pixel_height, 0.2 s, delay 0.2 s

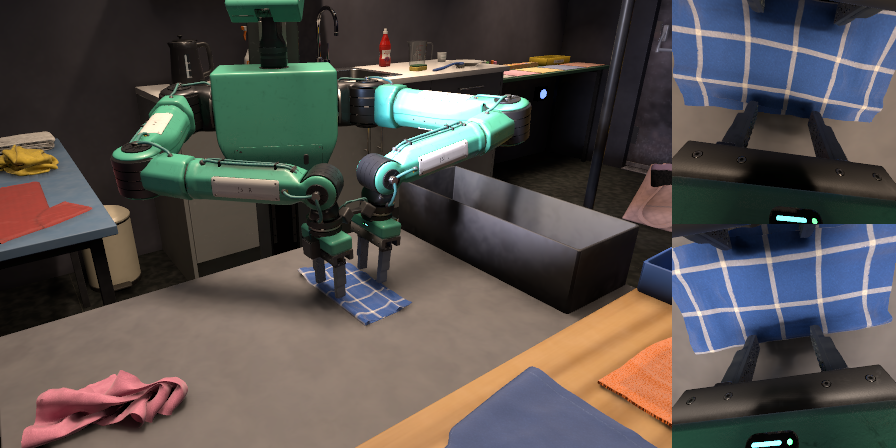R -21 505 868, 5 100 4, 56 1 -83, 60. L 67 506 926, -6 100 -4, -52 0 85, 60. Base. Camera 534, -1 40 92, 100 2 0

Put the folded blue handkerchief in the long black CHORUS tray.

R329290011499501500500 L371276011499500500500 B500500500
